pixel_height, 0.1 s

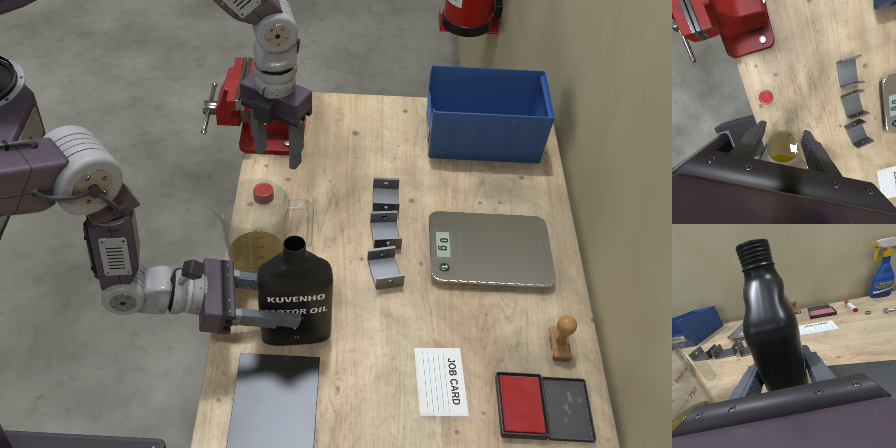R -44 1064 819, 95 28 11, 12 0 -99, 57. L -75 977 1079, 0 100 0, 86 0 -52, 60. Camera 1145, 2 73 68, 100 -3 0

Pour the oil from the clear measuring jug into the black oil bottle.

R290302081500500500491 L285153187500535501500
